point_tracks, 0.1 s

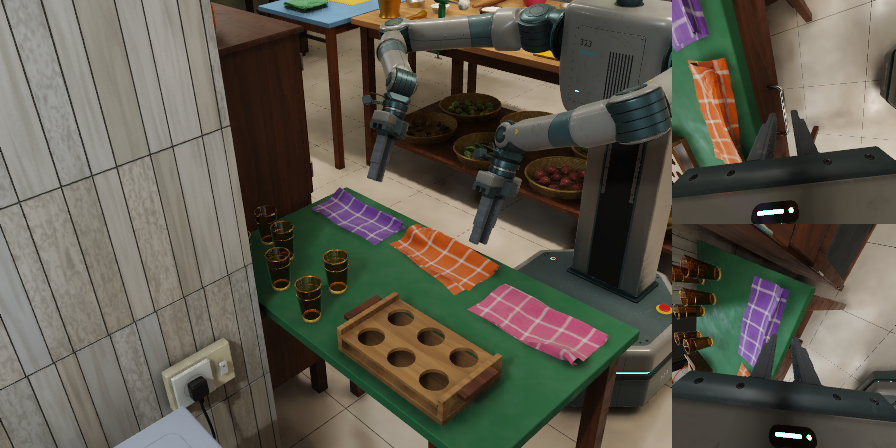R 107 -130 1801, -27 96 4, 50 11 86, 26. L 352 36 1642, -26 93 25, 72 1 70, 26. Base. Camera 1648, -7 -85 -52
0: (386.7, 132.0, 1.797)
1: (370.6, 173.5, 1.781)
2: (378.4, 176.4, 1.821)
10: (493.9, 191.6, 1.612)
11: (483.4, 237.5, 1.658)
12: (472.8, 237.6, 1.626)
base: (0.000, 0.000, 0.000)

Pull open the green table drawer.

0: (386.6, 132.0, 1.797)
1: (370.6, 173.6, 1.781)
2: (378.3, 176.4, 1.821)
10: (491.8, 209.7, 1.616)
11: (481.4, 255.1, 1.662)
12: (470.7, 255.4, 1.630)
